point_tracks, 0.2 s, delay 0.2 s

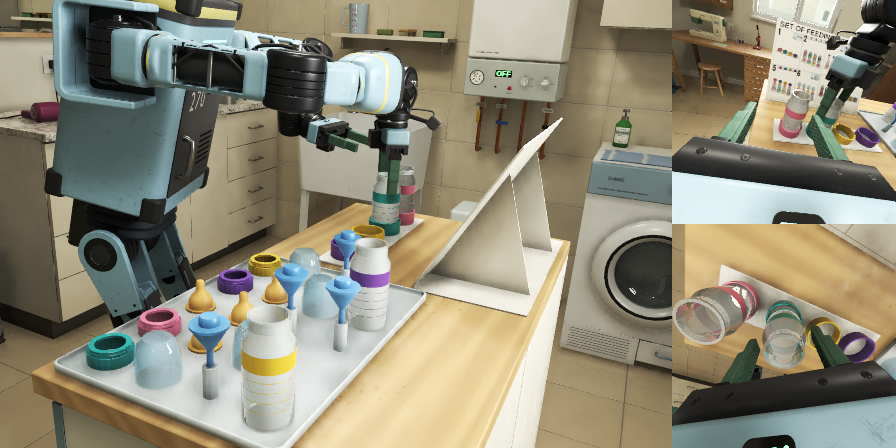R 108 -84 1267, -5 95 31, 15 31 -94, 72. L 61 -189 1427, 83 36 -42, -52 24 -82, 74. Base. Camera 416, 5 -95 -31
0: (390.8, 125.9, 1.230)
1: (381.3, 177.7, 1.310)
2: (391.5, 188.7, 1.223)
10: (319.0, 128.0, 1.478)
11: (350.8, 145.9, 1.389)
12: (370.0, 140.4, 1.466)
base: (0.000, 0.000, 0.000)

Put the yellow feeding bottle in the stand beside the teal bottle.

0: (389.1, 103.2, 1.170)
1: (379.0, 158.9, 1.251)
2: (389.9, 169.3, 1.162)
10: (319.1, 128.0, 1.478)
11: (350.8, 145.9, 1.389)
12: (370.1, 140.5, 1.466)
